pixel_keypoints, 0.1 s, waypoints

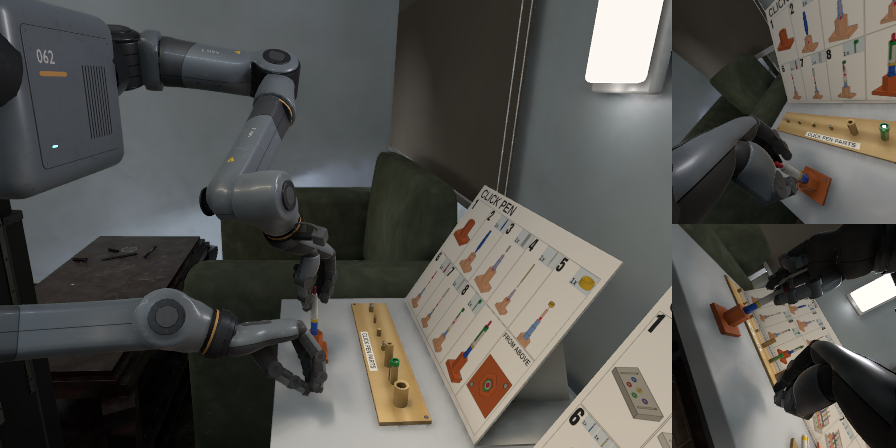R -42 228 655, 54 84 12, 76 -54 38, 0, tips 17 41 123, 24 52 124, 6 50 124, -13 51 121. L -37 126 776, -4 96 29, -51 23 -83, 24, tips 17 -27 123, 25 -67 125, 6 -67 124, -13 -40 66. Base. Camera 466, 3 -95 -30

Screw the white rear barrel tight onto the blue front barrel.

R424634500464741500475728500t501503499i500497499m500499500r499501500 L479509500471615503484602497t500498500i500503500m500502500r500499499 B500500500
